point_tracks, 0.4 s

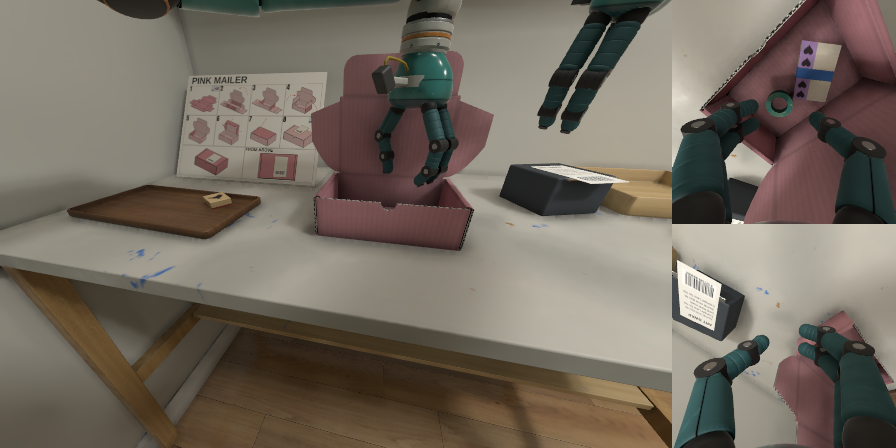R 291 -139 282, 3 77 63, -79 41 -46, 32, tips 0 -25 146, 12 24 146, -12 24 146. L 111 -87 356, -1 88 47, -57 -39 72, 56, tips 0 37 145, 12 -36 147, -12 -36 146. Base. Head 12 28. Camera 988, 0 -88 -47
0: (647.5, -29.9, 0.206)
1: (572.6, 108.5, 0.294)
2: (559.7, 116.2, 0.270)
3: (0.000, -0.025, 0.146)
4: (0.012, 0.024, 0.146)
5: (-0.012, 0.024, 0.146)
10: (418.4, 79.0, 0.300)
11: (387.1, 163.7, 0.384)
12: (425.3, 173.9, 0.329)
13: (0.000, 0.037, 0.145)
14: (0.012, -0.036, 0.147)
15: (-0.012, -0.036, 0.146)
base: (0.000, 0.000, 0.000)
head: (0.210, 0.487)

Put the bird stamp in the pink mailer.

0: (646.9, -29.8, 0.206)
1: (572.4, 108.5, 0.294)
2: (559.3, 116.2, 0.270)
3: (0.000, -0.026, 0.146)
4: (0.012, 0.025, 0.146)
10: (349.7, 74.7, 0.313)
11: (332.8, 157.8, 0.395)
12: (363.4, 166.1, 0.343)
